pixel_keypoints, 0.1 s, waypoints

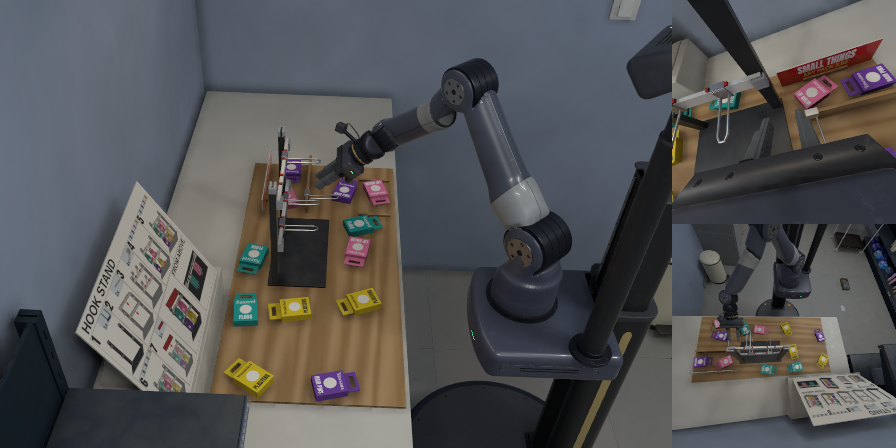R -41 -117 1888, -77 48 42, 2 -64 77, 34. Base. Camera 1277, 3 -76 -65

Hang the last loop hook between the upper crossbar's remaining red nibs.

R515407536481452535482432537 B500499500
